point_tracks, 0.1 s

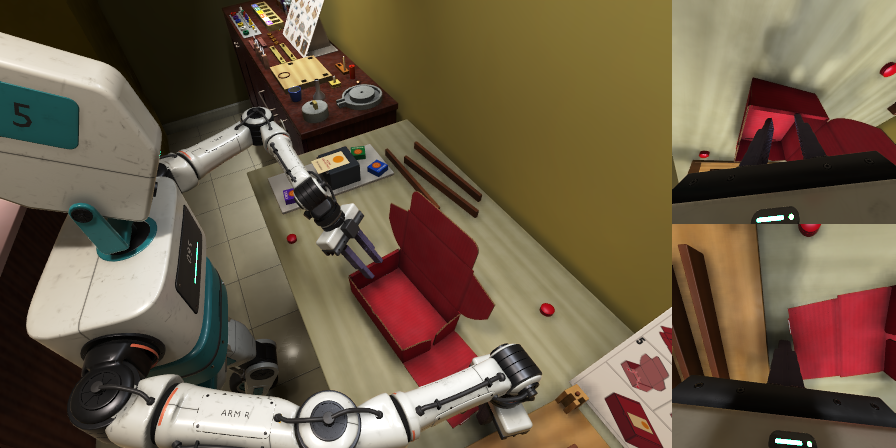R 307 400 763, 12 67 73, -19 -71 68, 0. L 94 109 946, 59 68 44, 49 -73 48, 40. Base. Camera 874, -11 -67 -74
0: (494.9, 397.2, 0.675)
1: (485.5, 421.4, 0.756)
2: (481.0, 411.1, 0.770)
10: (344.5, 234.1, 0.894)
11: (376.6, 256.4, 0.960)
12: (366.2, 274.6, 0.932)
base: (0.000, 0.000, 0.000)

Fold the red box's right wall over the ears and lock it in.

0: (492.0, 393.3, 0.684)
1: (482.4, 417.4, 0.765)
2: (478.0, 407.3, 0.778)
10: (346.1, 238.0, 0.907)
11: (375.9, 260.7, 0.976)
12: (365.7, 278.3, 0.947)
